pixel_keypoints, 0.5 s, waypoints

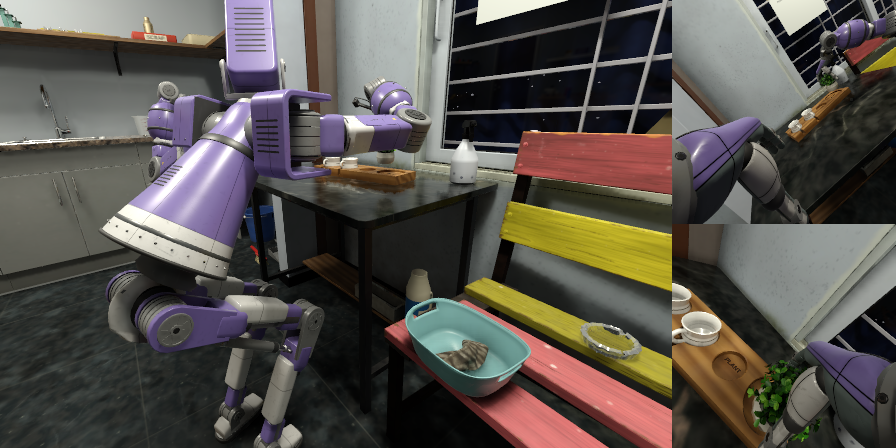R 187 -295 1169, 3 94 33, 55 -29 78, 85, tips 15 -13 123, 21 90 125, 4 83 125, -12 94 122. L -452 -361 1212, 34 83 45, -83 49 -26, 88, tips 15 5 125, 21 -98 126, 4 -98 125, -12 -99 122. Base. Camera 551, -3 -94 -33

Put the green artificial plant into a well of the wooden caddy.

R532344582528390584536387575t499516504i500490500m500495500r500499500 L371318500373373499400354501t500500500m500499500r500500500 B500500500
